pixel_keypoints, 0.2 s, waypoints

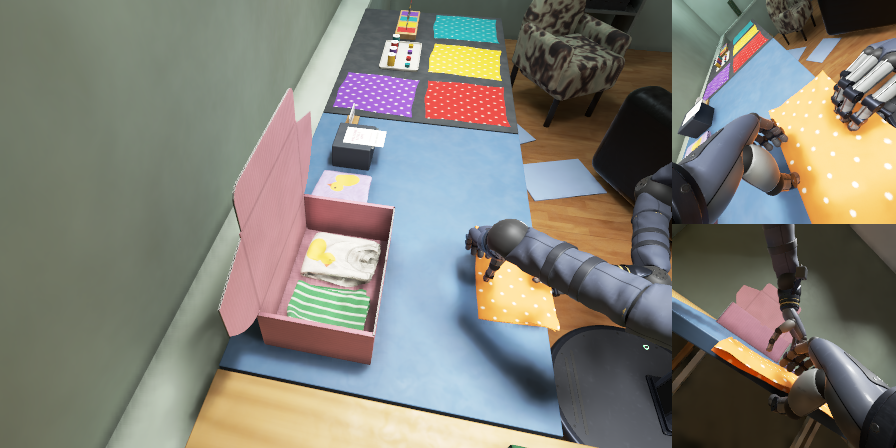R 465 136 940, -81 31 49, -57 -61 -55, 46, tips 15 16 124, 21 78 125, 4 77 125, -13 77 122, -27 80 110. L 337 91 936, 0 69 72, -20 71 -68, 50, tips 15 -14 125, 21 -79 125, 4 -79 125, -13 -79 121, -28 -82 109. Base. Camera 1588, -1 -68 -73

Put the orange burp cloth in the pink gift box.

R762567501706598499698577503t500500500i500500500m500500500r500500500l500500500 L663506503648577506647545500t500500500i500501500m500501500r500500500l500500500 B500500500
